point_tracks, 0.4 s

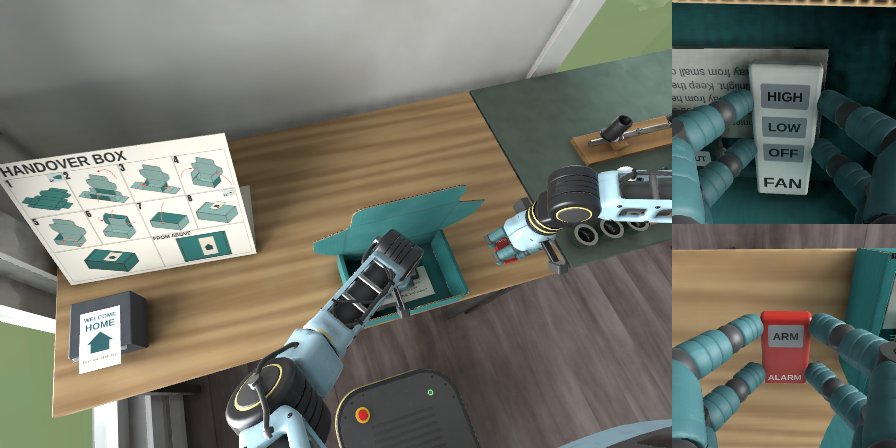R 348 51 742, -2 43 90, -96 24 -13, 26, tips 19 -20 130, 19 23 130, -19 22 131, -19 -21 130. L 105 137 815, 1 39 92, -96 26 -9, 36, tips 19 27 131, 19 -26 131, -19 -26 131, -19 26 131. Base. Camera 1607, 2 -42 -91
0: (536.7, 223.1, 0.634)
1: (516.4, 245.3, 0.745)
2: (495.9, 251.0, 0.739)
3: (0.019, -0.020, 0.130)
4: (0.019, 0.023, 0.130)
5: (-0.019, 0.022, 0.131)
6: (-0.019, -0.021, 0.130)
10: (388.7, 269.9, 0.704)
11: (370.1, 287.7, 0.812)
12: (394.1, 280.8, 0.817)
13: (0.019, 0.027, 0.131)
14: (0.019, -0.026, 0.131)
15: (-0.019, -0.026, 0.131)
16: (-0.019, 0.026, 0.131)
base: (0.000, 0.000, 0.000)

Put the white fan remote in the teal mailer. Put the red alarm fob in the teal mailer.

0: (536.6, 223.1, 0.634)
1: (513.1, 246.2, 0.744)
2: (499.2, 250.1, 0.740)
3: (0.019, -0.008, 0.126)
4: (0.019, 0.004, 0.124)
5: (-0.019, 0.004, 0.124)
6: (-0.019, -0.005, 0.125)
10: (387.1, 272.1, 0.712)
11: (371.9, 288.4, 0.821)
12: (389.6, 283.2, 0.825)
13: (0.019, 0.015, 0.128)
14: (0.019, -0.007, 0.125)
15: (-0.019, -0.008, 0.125)
16: (-0.019, 0.007, 0.124)
